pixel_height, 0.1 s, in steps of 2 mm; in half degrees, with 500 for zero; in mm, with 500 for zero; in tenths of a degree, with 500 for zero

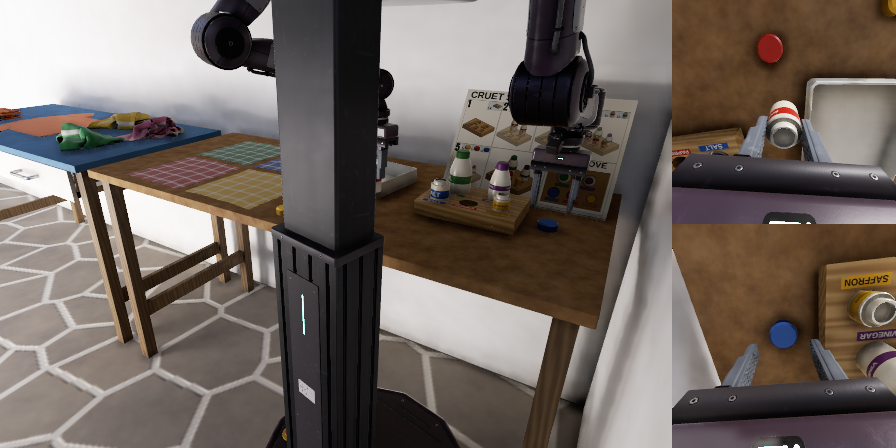R 489 365 933, 0 100 -1, -83 0 56, 64. L 90 325 1040, 0 100 0, -68 0 73, 40. Base. Camera 1232, 0 41 91, 100 1 0

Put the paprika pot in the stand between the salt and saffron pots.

L387173454500495499461 B500500500
